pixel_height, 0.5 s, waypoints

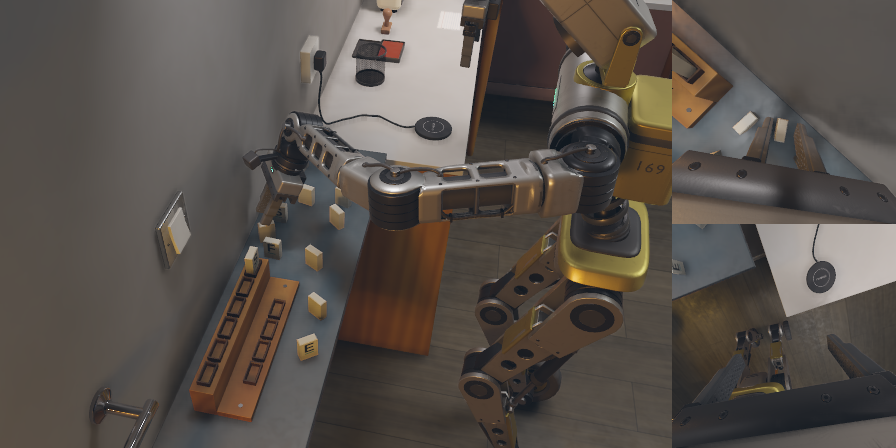R 295 702 1310, 0 100 0, 31 0 95, 110. L -141 908 1004, -40 91 -13, -30 0 95, 29. Camera 983, 0 68 73, 100 -1 0

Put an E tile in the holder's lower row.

R470047281 L265226037500500500500
